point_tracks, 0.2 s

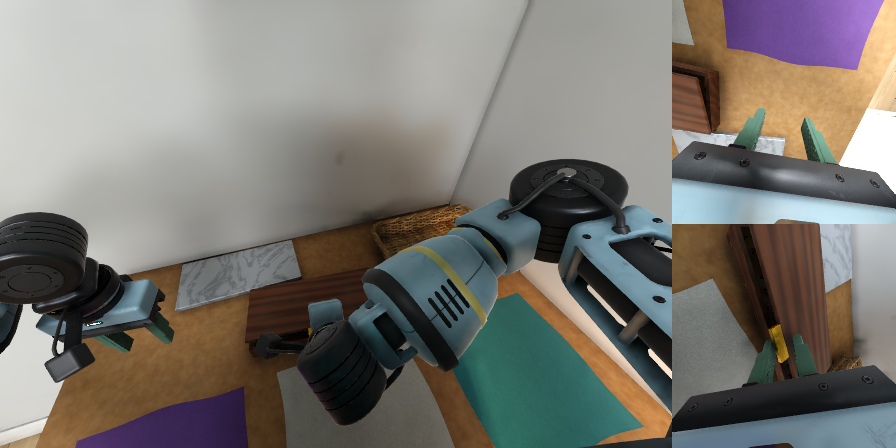R -23 191 454, -14 20 97, -16 -97 18, 26. L -305 185 392, -1 73 69, -98 14 -16, 51. Base. Head -6 43. Camera 525, 0 -73 -68
0: (330.2, 343.6, 0.337)
1: (324.5, 338.8, 0.450)
2: (320.6, 313.2, 0.458)
10: (95.1, 299.7, 0.310)
11: (120.3, 342.9, 0.386)
12: (169.0, 333.2, 0.398)
base: (0.000, 0.000, 0.000)
head: (-0.101, 0.749)

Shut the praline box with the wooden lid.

0: (330.1, 347.6, 0.340)
1: (324.5, 340.8, 0.453)
2: (320.7, 315.5, 0.460)
10: (95.0, 299.4, 0.310)
11: (120.2, 342.8, 0.386)
12: (168.9, 333.0, 0.398)
head: (-0.103, 0.748)
